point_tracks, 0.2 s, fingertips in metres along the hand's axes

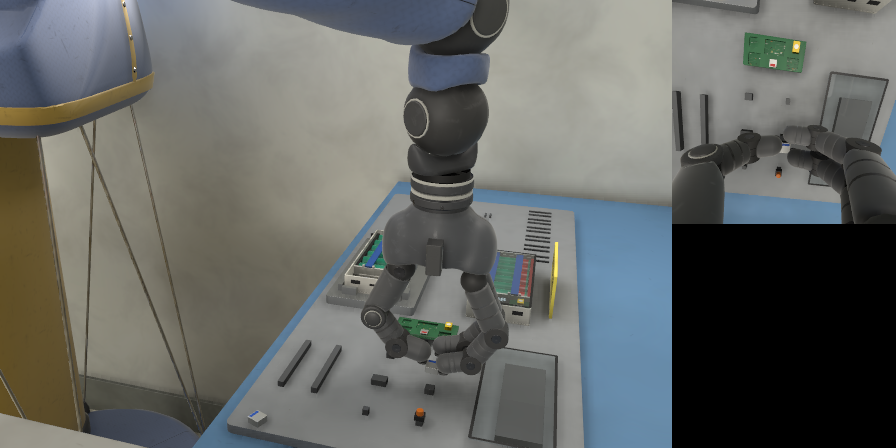R 103 144 709, 1 93 36, 97 8 -23, 3, tips 0 -14 159, 15 8 159, -15 15 161. Base. Camera 433, 0 -93 -36
0: (437.2, 255.6, 0.666)
1: (420.9, 357.7, 0.712)
2: (442.7, 360.5, 0.706)
3 thumb: (0.000, -0.014, 0.159)
4 index: (0.015, 0.008, 0.159)
5 middle: (-0.015, 0.015, 0.161)
base: (0.000, 0.000, 0.000)

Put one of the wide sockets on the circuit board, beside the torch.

0: (436.1, 247.0, 0.664)
1: (422.7, 350.4, 0.710)
2: (441.9, 350.2, 0.709)
3 thumb: (0.000, -0.010, 0.157)
4 index: (0.015, 0.008, 0.158)
5 middle: (-0.015, 0.010, 0.158)
